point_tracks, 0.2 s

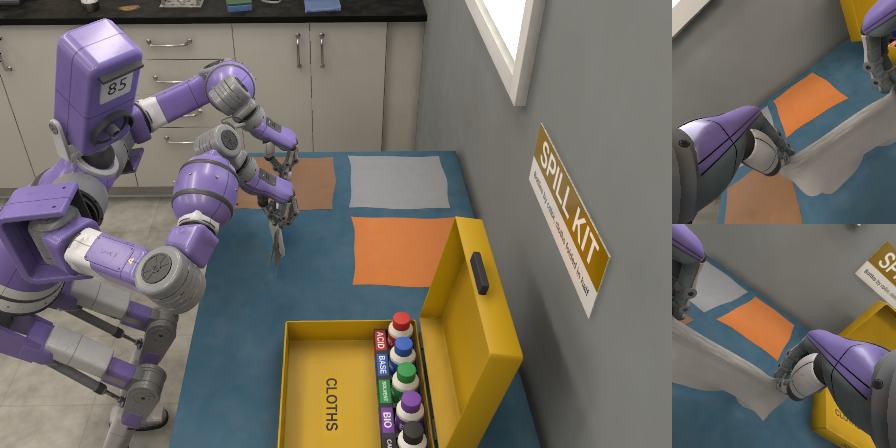R -124 -8 1415, 0 78 62, 100 -1 1, 0, tips 15 44 123, 24 55 125, 6 55 124, -10 43 56. L -127 -120 1559, 0 78 62, -100 1 -1, 0, tips 14 -47 121, 23 -53 126, 3 -47 123, -12 -47 122. Base. Camera 1838, 0 -78 -62
0: (273.3, 172.6, 1.340)
1: (272.0, 219.5, 1.414)
2: (281.4, 219.4, 1.415)
3: (0.015, 0.044, 0.123)
4: (0.024, 0.055, 0.125)
5: (0.006, 0.055, 0.124)
6: (-0.010, 0.043, 0.056)
10: (278.0, 127.1, 1.484)
11: (276.5, 171.7, 1.559)
12: (285.0, 171.6, 1.559)
13: (0.014, -0.047, 0.121)
14: (0.023, -0.053, 0.126)
15: (0.003, -0.047, 0.123)
16: (-0.012, -0.047, 0.122)
base: (0.000, 0.000, 0.000)

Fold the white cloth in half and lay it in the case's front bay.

0: (278.3, 165.1, 1.329)
1: (276.6, 212.8, 1.403)
2: (286.2, 212.7, 1.403)
3: (0.017, 0.060, 0.116)
4: (0.022, 0.046, 0.121)
5: (0.006, 0.047, 0.120)
10: (282.5, 119.4, 1.473)
11: (280.8, 164.7, 1.548)
12: (289.4, 164.6, 1.548)
13: (0.020, -0.072, 0.107)
14: (0.018, -0.027, 0.114)
15: (0.005, -0.041, 0.120)
16: (-0.012, -0.048, 0.122)
